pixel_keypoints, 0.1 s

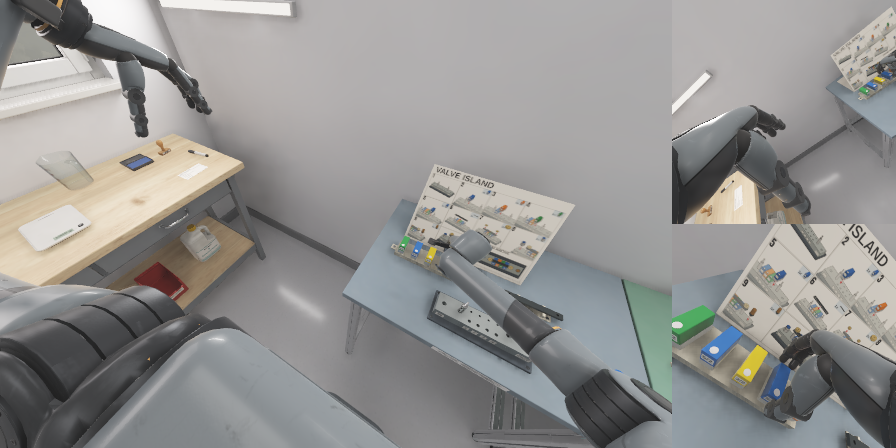R 387 120 782, 0 69 73, 53 -62 58, 63, tips 17 7 124, 27 86 125, 6 86 125, -13 40 67. L -295 -195 408, 0 68 73, -51 63 -58, 96, tips 17 13 122, 29 -106 123, 6 -107 125, -18 -107 121. Base. Camera 720, 0 -68 -73

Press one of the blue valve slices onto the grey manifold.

R622519506606563510611541502t500504500i500495500m500495500r500500500 L294210500 B500500500
